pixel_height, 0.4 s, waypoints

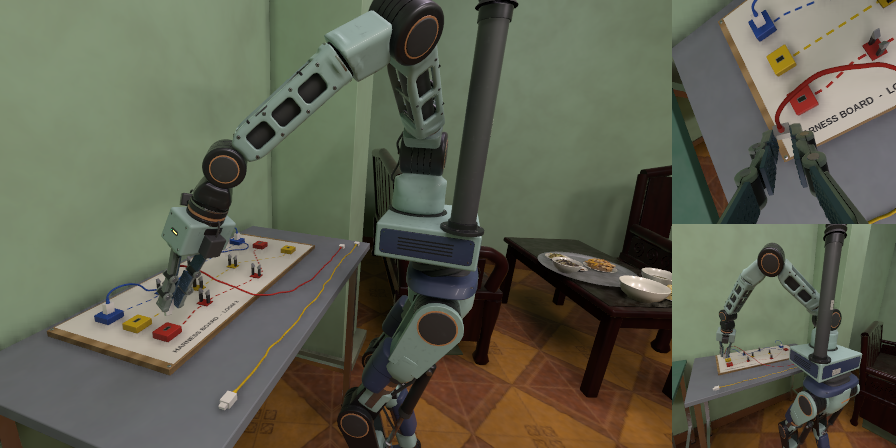R -290 326 566, -42 91 6, 51 18 84, 17. Base. Camera 456, 1 29 96, 100 -4 0

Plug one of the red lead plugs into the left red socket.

R170299105527480513483
